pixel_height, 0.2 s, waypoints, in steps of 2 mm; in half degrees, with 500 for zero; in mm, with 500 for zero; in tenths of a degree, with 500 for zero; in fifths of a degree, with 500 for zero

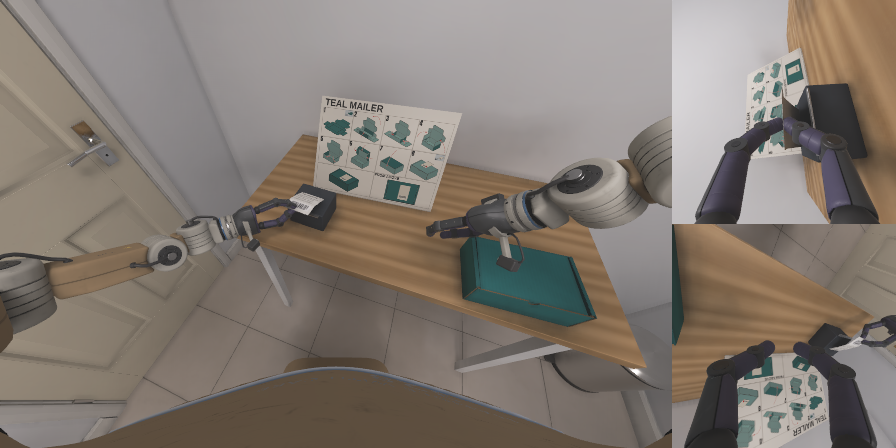R 223 392 282, -39 85 36, -92 -38 -12, 21, tips 0 -19 146, 0 19 147. L -121 455 411, 88 9 47, -8 100 -4, 0, tips 0 6 145, 0 -6 146. Base. Head 0 52. Camera 1432, 0 79 62, 100 0 0

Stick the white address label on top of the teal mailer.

R439232520t500500500i500500500 L293204504500498500500t500491495i500514492 B500500500
